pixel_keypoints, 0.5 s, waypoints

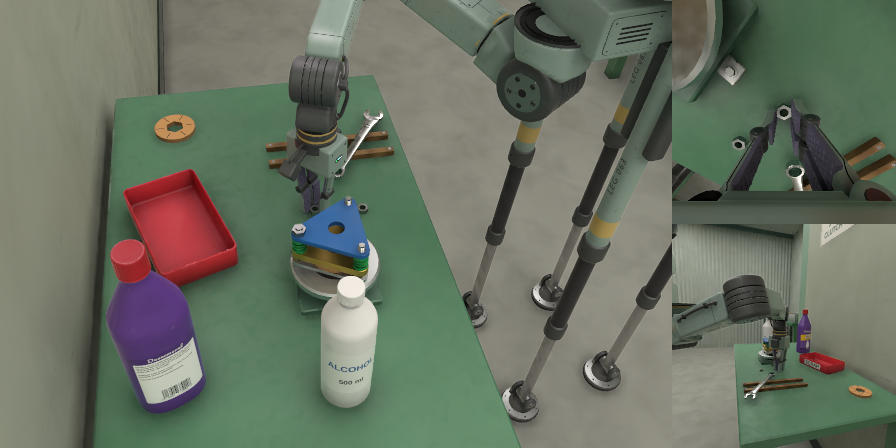R -32 -38 1122, -2 68 73, -82 -43 38, 17. Base. Camera 816, 2 -68 -73

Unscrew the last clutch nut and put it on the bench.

R480383497492472496469455500 B500500500
